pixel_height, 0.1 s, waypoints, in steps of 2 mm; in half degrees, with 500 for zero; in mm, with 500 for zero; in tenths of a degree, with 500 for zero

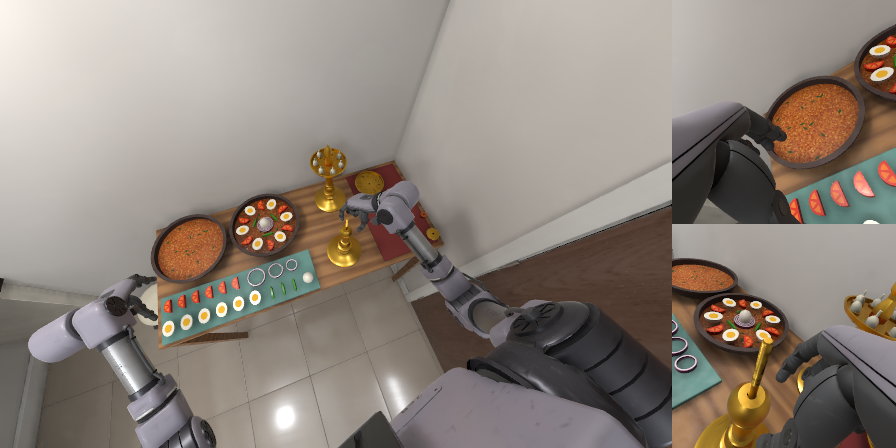R 53 694 334, -19 95 -24, -73 2 68, 35, tips 15 12 124, 24 80 126, 5 44 67, -12 41 60, -28 40 53. L -538 681 83, 7 100 -4, 47 -6 -88, 96, tips 15 12 123, 26 -105 124, 5 -106 125, -16 -106 122, -40 -102 103. Base. Camera 1745, 0 90 43, 100 0 0

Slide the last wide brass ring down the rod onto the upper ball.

R363222518501539498517t500488500i501513500m500500506r500499506l500499505 L150298532500500500500t500500500 B500500500
